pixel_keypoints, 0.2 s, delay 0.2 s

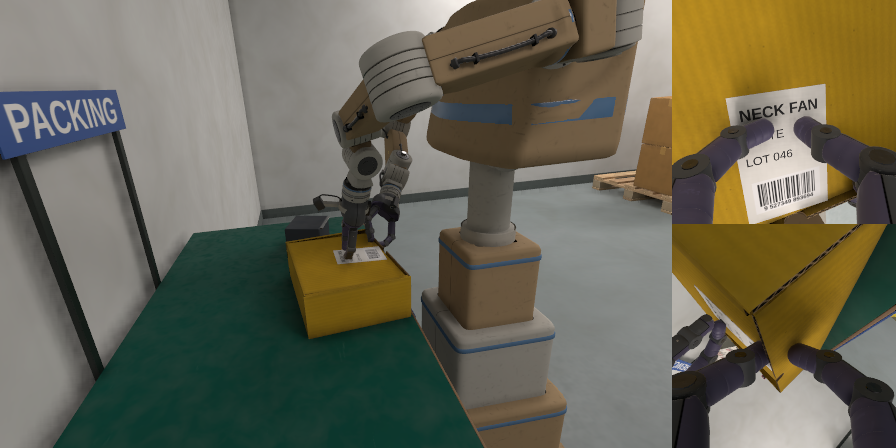R 103 44 964, -30 77 -57, 76 55 35, 9, tips 0 -16 145, 0 10 145. L 24 59 870, -11 80 59, -10 -60 79, 13, tips 0 15 146, 0 -15 146. Base. Camera 475, -8 -93 -35

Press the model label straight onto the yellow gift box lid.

R548474501535524505541530502t500506499i500497499 L511477499503528511506553485t500506500i500472504 B500500500
